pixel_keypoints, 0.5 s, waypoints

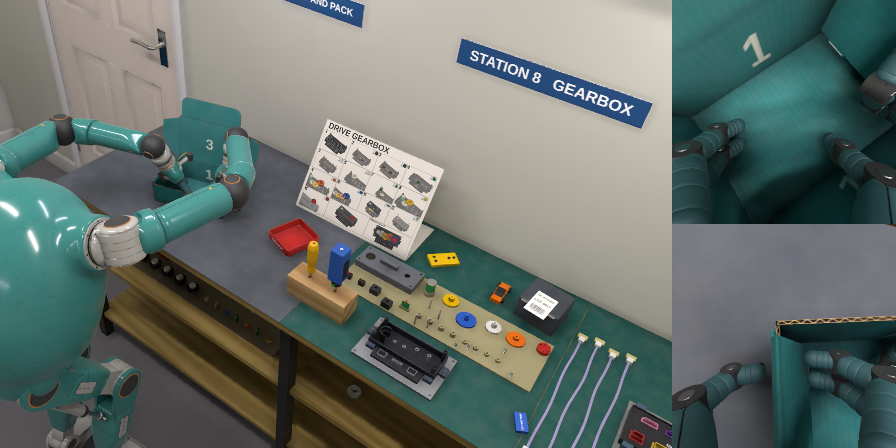R -361 -46 1952, -24 93 28, -95 -29 15, 37, tips 0 -26 128, 12 26 129, -12 30 129. L -484 -107 2004, 25 52 82, 56 61 -56, 85, tips 0 52 145, 12 -50 147, -12 -50 147. Base. Camera 1273, 9 -76 -64

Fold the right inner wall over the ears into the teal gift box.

R396427506396484503383478503t500503499i500496500m500497500 L335424505357469507347445503t500498501i500500500m500511502 B500500500
